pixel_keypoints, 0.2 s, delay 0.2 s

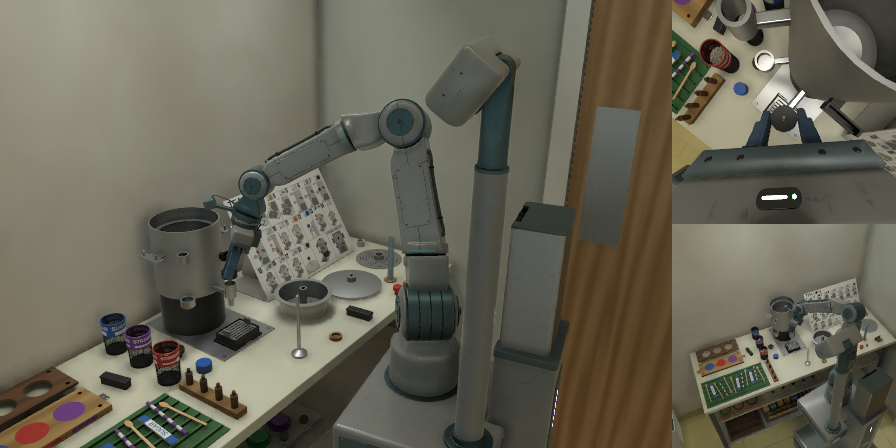R -250 107 1490, -33 89 31, -15 -37 92, 37. Base. Camera 842, -1 -93 -38

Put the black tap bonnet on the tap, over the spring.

R408503502393578504393563500 B500500500
